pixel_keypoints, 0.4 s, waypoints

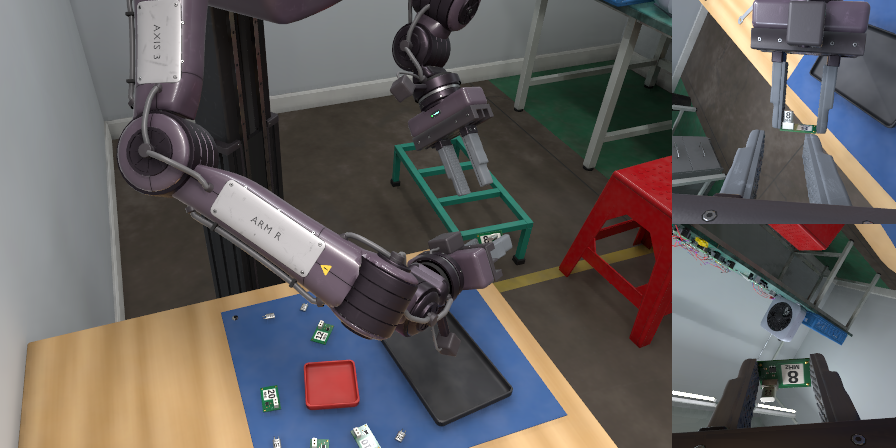R 218 31 839, 67 -29 69, -68 14 72, 39. L 193 -59 829, 33 94 -11, -61 30 73, 30. Base. Camera 715, 0 -78 -63

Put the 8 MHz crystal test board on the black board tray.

R623599466661575513628594487 L602293502619418502646399502
